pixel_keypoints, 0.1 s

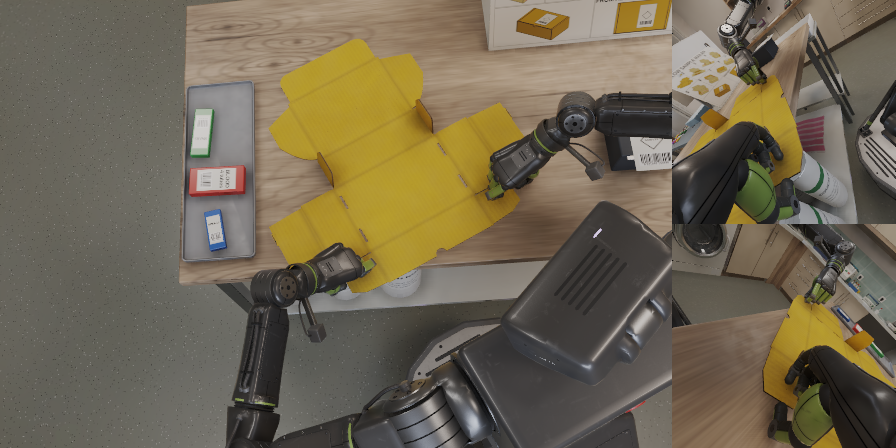R 341 -65 1388, 2 36 93, -89 43 -15, 14, tips 17 26 106, 17 67 108, 6 43 75, -10 40 67, -22 39 59. L 33 109 1362, 22 23 95, -83 55 6, 14, tips 17 -26 106, 17 -67 108, 6 -43 75, -10 -40 66, -21 -39 59. Base. Camera 2179, -10 -32 -94

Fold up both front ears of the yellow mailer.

R680411501t500500500i500501500m500500500r500500500l500500500 L503565500509589500526572500t500500500i499499501m500500500r500500501l500500500 B500500500
